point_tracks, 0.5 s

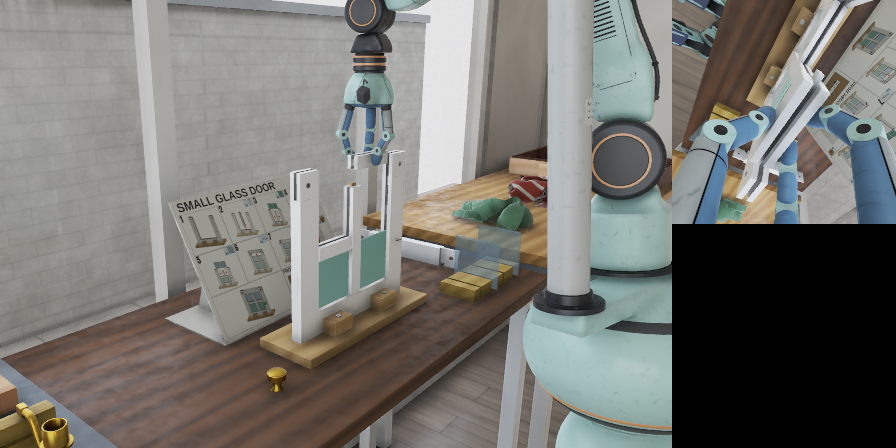R 60 -129 1109, 0 96 27, -77 -17 61, 29, tips 0 -16 150, 19 16 147, -19 16 147. Base. Camera 525, 1 -96 -28
0: (368.3, 88.1, 1.077)
1: (377.9, 155.3, 1.094)
2: (356.9, 152.7, 1.124)
3: (0.000, -0.016, 0.150)
4: (0.019, 0.016, 0.147)
5: (-0.019, 0.016, 0.147)
base: (0.000, 0.000, 0.000)

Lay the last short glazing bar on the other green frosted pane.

0: (369.7, 100.8, 1.111)
1: (376.1, 165.2, 1.134)
2: (361.8, 163.3, 1.155)
3: (0.000, 0.015, 0.131)
4: (0.009, -0.006, 0.139)
5: (-0.009, -0.006, 0.139)
